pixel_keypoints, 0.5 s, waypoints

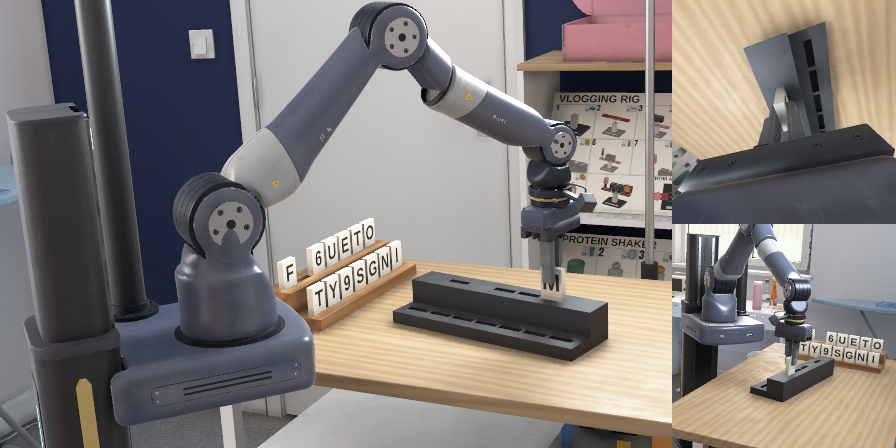R 359 84 1833, 7 97 24, -66 23 -71, 11. Base. Camera 1472, -7 -97 -25

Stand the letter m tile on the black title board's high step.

R711474500716576498710580503 B501500500
